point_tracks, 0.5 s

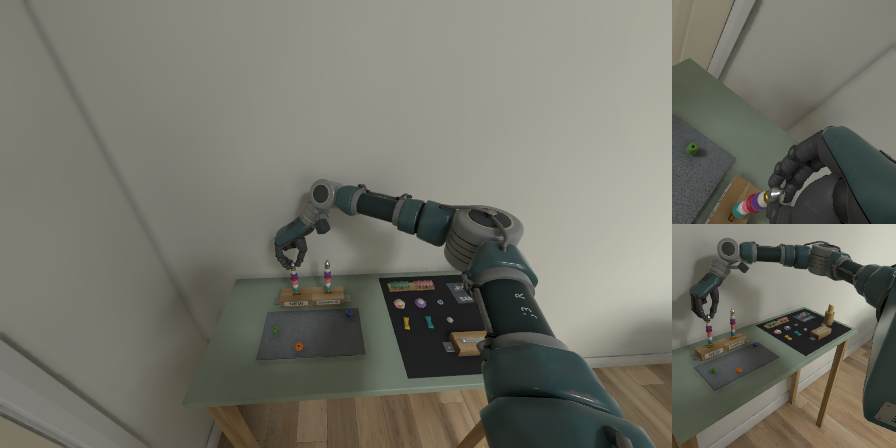R -120 108 621, 0 85 53, -100 4 -7, 7, tips 15 34 124, 24 58 125, 6 53 125, -9 40 59, -21 40 53. Base. Camera 574, 0 -85 -53
0: (286.7, 225.3, 0.558)
1: (296.6, 261.7, 0.622)
2: (286.9, 262.2, 0.620)
3: (0.015, 0.034, 0.124)
4: (0.024, 0.058, 0.125)
5: (0.006, 0.053, 0.125)
6: (-0.009, 0.040, 0.059)
7: (-0.021, 0.040, 0.053)
base: (0.000, 0.000, 0.000)

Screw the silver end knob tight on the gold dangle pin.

0: (286.6, 225.5, 0.556)
1: (294.7, 263.2, 0.616)
2: (289.0, 260.8, 0.624)
3: (0.016, 0.043, 0.122)
4: (0.023, 0.053, 0.123)
5: (0.006, 0.051, 0.124)
6: (-0.010, 0.043, 0.056)
7: (-0.021, 0.041, 0.051)
